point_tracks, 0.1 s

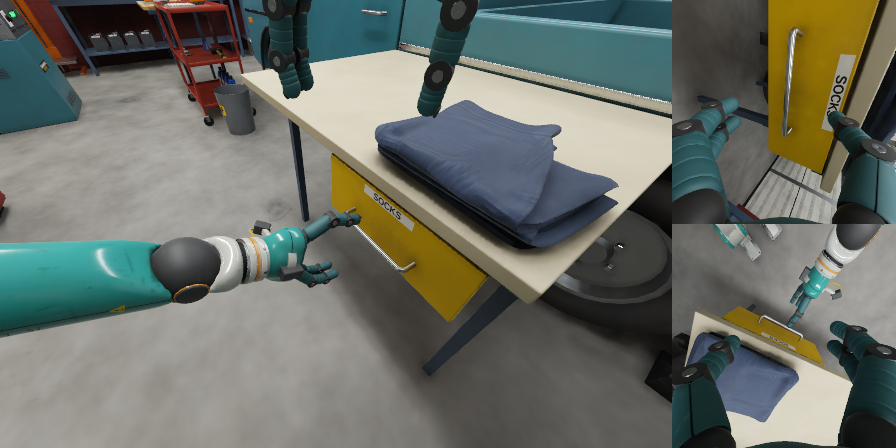R 19 -115 197, 0 70 72, -91 -30 29, 99, tips 0 -59 146, 12 58 147, -12 58 146. L 6 41 426, 75 -4 67, 37 -81 -46, 99, tips 0 59 146, 12 -57 147, -12 -58 147. Base. Head -11 46. Camera 1039, 0 -70 -72
0: (376.4, -204.9, 0.111)
1: (432.1, 93.9, 0.180)
2: (295.4, 74.4, 0.215)
3: (0.000, -0.059, 0.146)
4: (0.012, 0.058, 0.147)
5: (-0.012, 0.058, 0.146)
10: (277.4, 254.8, 0.346)
11: (352.0, 218.4, 0.399)
12: (326.8, 270.0, 0.454)
13: (0.000, 0.059, 0.146)
14: (0.012, -0.057, 0.147)
15: (-0.012, -0.058, 0.147)
base: (0.000, 0.000, 0.000)
head: (-0.200, 0.798)

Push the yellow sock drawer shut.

0: (376.1, -232.6, 0.107)
1: (434.5, 84.9, 0.176)
2: (291.8, 67.3, 0.209)
10: (264.5, 251.9, 0.331)
11: (343.9, 217.1, 0.387)
12: (316.8, 271.4, 0.438)
14: (0.012, -0.058, 0.147)
15: (-0.012, -0.059, 0.147)
